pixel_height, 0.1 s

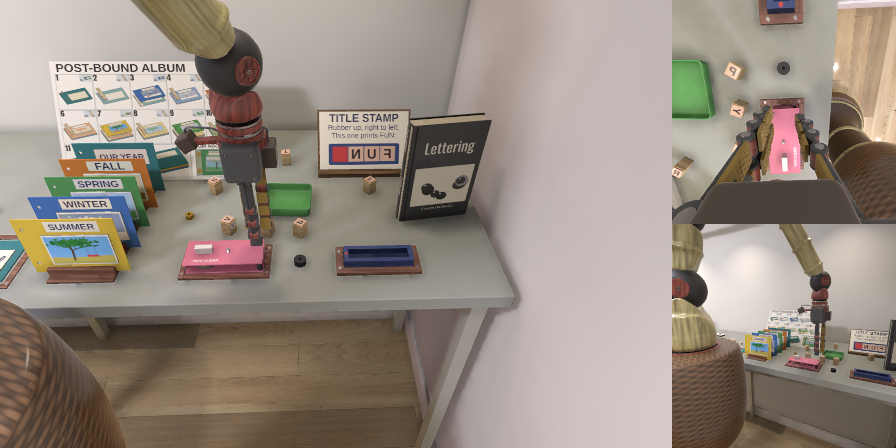R -126 479 532, 2 100 0, 5 0 -100, 30. Base. Camera 567, 1 66 75, 100 -2 0

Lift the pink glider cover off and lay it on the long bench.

R226227086500500501500 B500500500
